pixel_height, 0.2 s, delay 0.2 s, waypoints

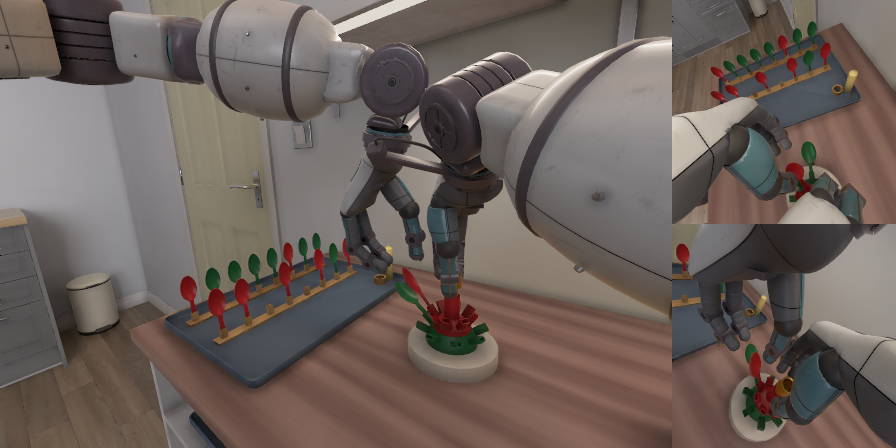R 154 194 451, -1 100 0, 32 0 95, 39, tips 21 28 153, 33 87 155, 9 88 154. L 85 169 491, 38 92 -10, 78 -38 -50, 37, tips 21 -29 153, 34 -86 154, 9 -87 154. Base. Camera 323, -2 23 97, 100 7 0

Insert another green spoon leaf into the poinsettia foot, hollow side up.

R447274130500475500499t500500500i500499500m500501500 L363223187506506513501t501500500i500501500m500500500 B500500500
